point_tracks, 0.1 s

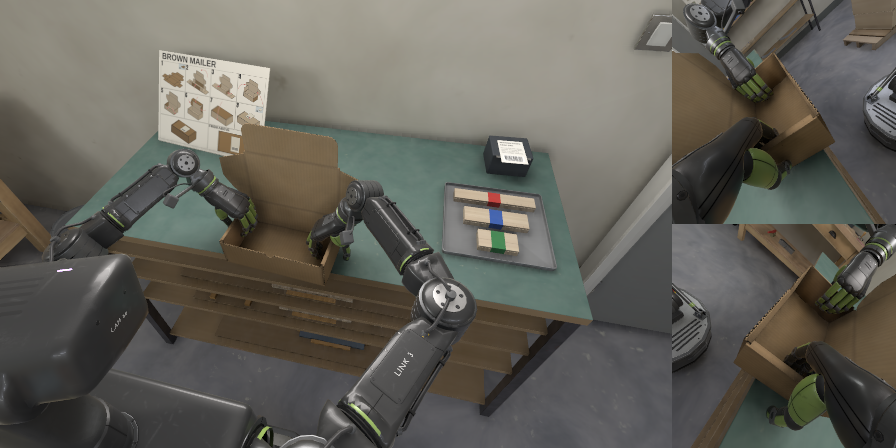R -11 80 936, 16 70 69, -95 -7 29, 59, tips 15 10 124, 21 83 126, 4 84 125, -12 85 121, -28 86 110. L -261 19 981, 2 68 73, -97 -18 19, 4, tips 14 -43 122, 20 -61 124, 4 -63 123, -13 -63 121, -28 -66 109. Base. Camera 1564, -2 -68 -73
0: (321.9, 221.0, 0.853)
1: (345.4, 255.7, 0.924)
2: (316.0, 252.6, 0.948)
3: (0.015, 0.010, 0.124)
4: (0.021, 0.083, 0.126)
5: (0.004, 0.084, 0.125)
6: (-0.012, 0.085, 0.121)
7: (-0.028, 0.086, 0.110)
10: (226.9, 197.1, 0.893)
11: (233.4, 229.2, 0.983)
12: (241.5, 230.8, 0.978)
13: (0.014, -0.043, 0.122)
14: (0.020, -0.061, 0.124)
15: (0.004, -0.063, 0.123)
16: (-0.013, -0.063, 0.121)
17: (-0.028, -0.066, 0.109)
base: (0.000, 0.000, 0.000)

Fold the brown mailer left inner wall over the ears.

0: (321.3, 224.6, 0.861)
1: (347.2, 258.9, 0.930)
2: (315.6, 256.1, 0.957)
4: (0.022, 0.093, 0.126)
5: (0.003, 0.089, 0.127)
10: (229.0, 198.7, 0.894)
11: (236.1, 230.7, 0.984)
12: (242.9, 232.0, 0.980)
13: (0.017, -0.074, 0.104)
14: (0.020, -0.045, 0.117)
15: (0.004, -0.058, 0.121)
16: (-0.012, -0.060, 0.120)
17: (-0.027, -0.067, 0.109)
